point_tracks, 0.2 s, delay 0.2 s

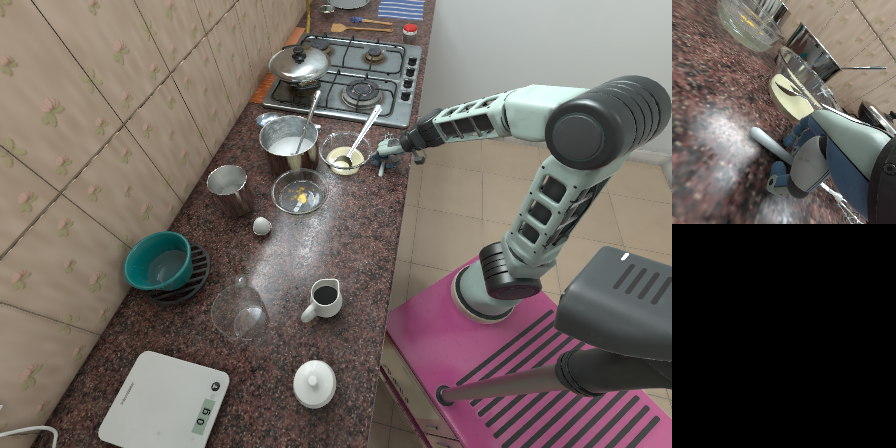R 152 -191 995, -10 49 86, -96 -26 4, 14, tips 14 21 90, 14 58 91, 5 36 63, -8 33 55, -18 33 50. Camera 742, -1 -53 -85
0: (390.4, 138.5, 0.891)
1: (385.9, 166.5, 0.994)
2: (376.0, 163.9, 0.995)
3: (0.014, 0.021, 0.090)
4: (0.014, 0.058, 0.091)
5: (0.005, 0.036, 0.063)
6: (-0.008, 0.033, 0.055)
7: (-0.018, 0.033, 0.050)

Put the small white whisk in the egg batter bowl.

0: (390.4, 138.0, 0.889)
1: (384.6, 165.8, 0.993)
2: (377.3, 163.9, 0.994)
3: (0.014, 0.026, 0.090)
4: (0.016, 0.049, 0.092)
6: (-0.008, 0.033, 0.056)
7: (-0.017, 0.033, 0.049)
